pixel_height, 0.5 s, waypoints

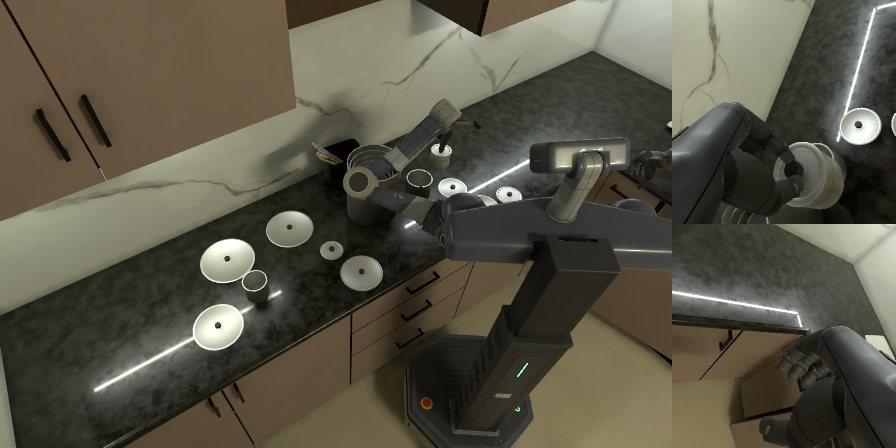R 959 1041 1051, 0 100 0, 7 0 100, 48, tips 15 15 124, 21 79 125, 4 79 125, -13 80 122, -27 81 109. L 325 967 1140, 0 100 1, -21 1 -98, 6, tips 17 -32 124, 19 -60 126, 7 -45 63, -10 -43 56, -22 -42 51. Base. Camera 1321, -1 77 64, 100 2 0

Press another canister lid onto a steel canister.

R636178279500500500501t500500500i500500500m500500500r500500500l500499500 L439145359499499499494t504477492i501523490m500501501r500500500l500500500 B500500500
